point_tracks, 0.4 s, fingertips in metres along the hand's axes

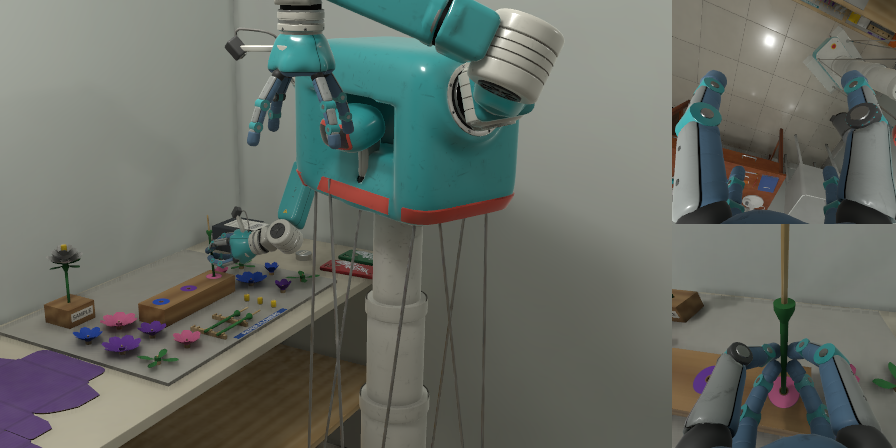R -312 73 2110, -88 20 43, 47 46 76, 11, tips 0 -12 123, 12 0 123, 0 12 122, -13 0 122. L -44 -121 1094, 0 96 29, -57 -24 78, 126, tips 0 73 123, 73 0 123, 0 -73 123, -73 0 123. Base. Camera 1590, 0 -96 -29
0: (251.5, 243.0, 2.059)
1: (208.0, 249.2, 2.098)
2: (215.1, 254.5, 2.122)
3 thumb: (0.000, -0.012, 0.123)
4 index: (0.012, 0.000, 0.123)
5 middle: (0.000, 0.012, 0.122)
6 ring: (-0.013, 0.000, 0.122)
10: (300.4, 36.9, 1.060)
11: (272.6, 122.7, 1.151)
12: (333.4, 139.3, 1.037)
13 thumb: (0.000, 0.073, 0.123)
14 index: (0.073, 0.000, 0.123)
15 middle: (0.000, -0.073, 0.123)
16 ring: (-0.073, 0.000, 0.123)
base: (0.000, 0.000, 0.000)

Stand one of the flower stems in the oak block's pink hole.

0: (253.7, 251.4, 2.064)
1: (210.1, 256.0, 2.103)
2: (216.5, 260.9, 2.126)
3 thumb: (0.000, -0.012, 0.122)
4 index: (0.012, 0.000, 0.122)
5 middle: (0.000, 0.010, 0.122)
6 ring: (-0.012, 0.000, 0.122)
10: (300.2, 36.9, 1.059)
11: (272.6, 122.7, 1.151)
12: (333.4, 139.3, 1.037)
base: (0.000, 0.000, 0.001)
